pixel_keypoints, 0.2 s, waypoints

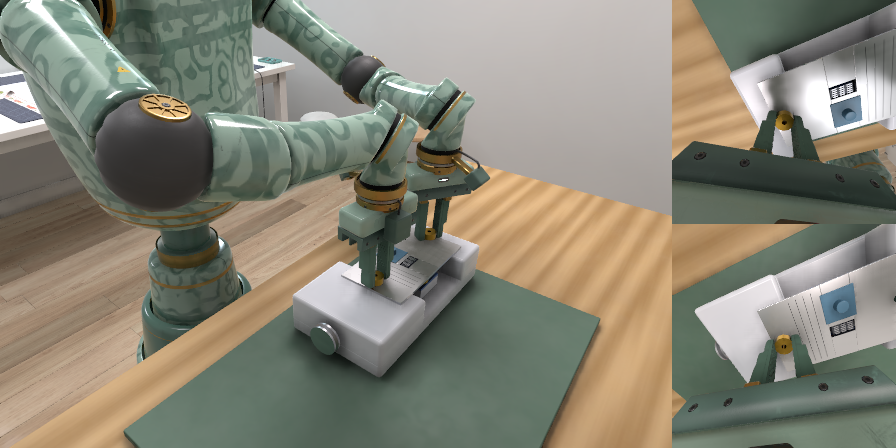R 58 73 687, 0 86 50, 73 -34 59, 22. L 158 11 798, -1 86 51, -95 15 -26, 22. Base. Camera 513, 0 -86 -51

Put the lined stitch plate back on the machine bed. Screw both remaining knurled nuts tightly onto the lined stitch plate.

R542464499529575512548569490 L601412498584508506602510490 B499500500
